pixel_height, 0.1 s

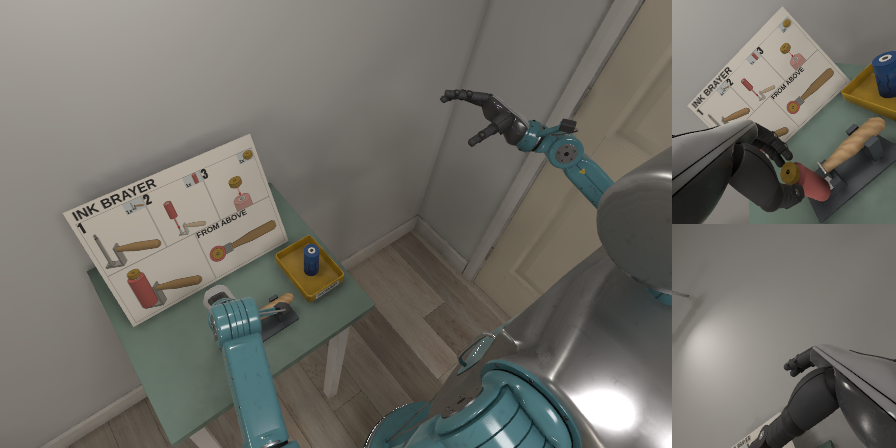R 280 558 695, -94 -4 -33, -32 -19 93, 96, tips 15 -12 123, 21 106 124, 4 106 125. L -171 854 389, 1 100 0, 60 -1 -80, 35, tips 15 -22 124, 24 -72 125, 7 -72 125. Base. Camera 976, 5 80 60, 100 -6 0

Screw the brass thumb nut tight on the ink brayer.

R460117419 L228319122500443501493t500495500i500505500m500504500
